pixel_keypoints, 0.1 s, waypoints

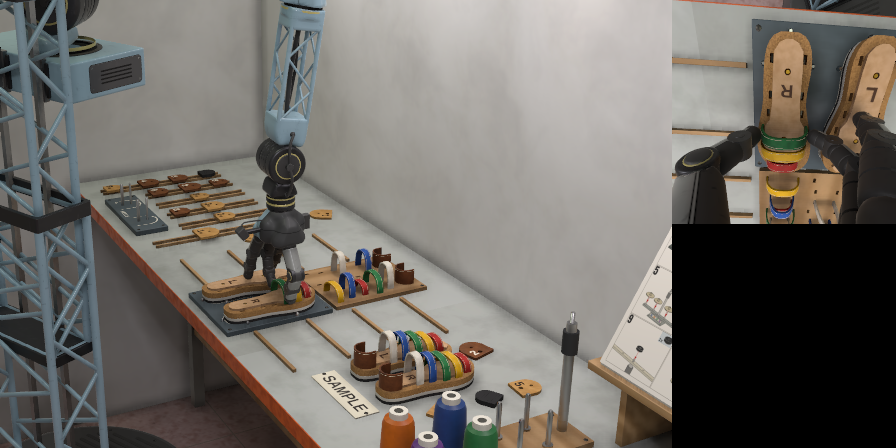R -116 129 2285, -2 93 37, -49 -33 81, 61, tips 0 -43 176, 30 98 176, 0 42 178, -30 107 171. Base. Camera 1020, 1 -93 -36

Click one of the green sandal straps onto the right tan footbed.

R444510500454601499435578501t500499500i500500500m500500499r500501500 B500500500
